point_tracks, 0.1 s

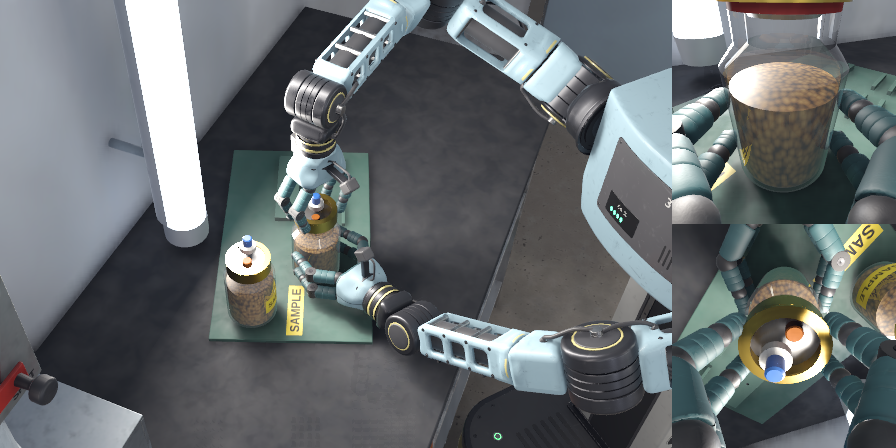R -31 -24 1334, -2 67 74, -77 46 -44, 52, tips 19 -33 130, 19 36 131, -19 35 131, -19 -34 131. L -25 47 1399, -65 -49 58, 76 -47 45, 72, tips 19 44 131, 19 -44 131, -19 -44 131, -19 43 131. Base. Camera 1122, 2 -67 -74
0: (315.0, 151.8, 1.246)
1: (332.9, 197.5, 1.350)
2: (297.0, 218.3, 1.319)
3: (0.019, -0.033, 0.130)
4: (0.019, 0.036, 0.131)
5: (-0.019, 0.035, 0.131)
6: (-0.019, -0.034, 0.131)
10: (368.7, 290.8, 1.330)
11: (341.0, 238.3, 1.420)
12: (298.2, 265.5, 1.378)
13: (0.019, 0.044, 0.131)
14: (0.019, -0.044, 0.131)
15: (-0.019, -0.044, 0.131)
16: (-0.019, 0.043, 0.131)
base: (0.000, 0.000, 0.000)

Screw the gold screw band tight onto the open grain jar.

0: (315.0, 156.3, 1.253)
1: (329.2, 203.6, 1.354)
2: (300.8, 220.1, 1.329)
3: (0.019, -0.012, 0.125)
4: (0.019, 0.002, 0.121)
5: (-0.019, 0.001, 0.121)
6: (-0.019, -0.001, 0.121)
10: (368.5, 290.8, 1.330)
11: (337.5, 240.4, 1.417)
12: (301.5, 263.3, 1.382)
13: (0.019, 0.022, 0.129)
14: (0.019, -0.009, 0.125)
15: (-0.019, -0.009, 0.125)
16: (-0.019, 0.008, 0.125)
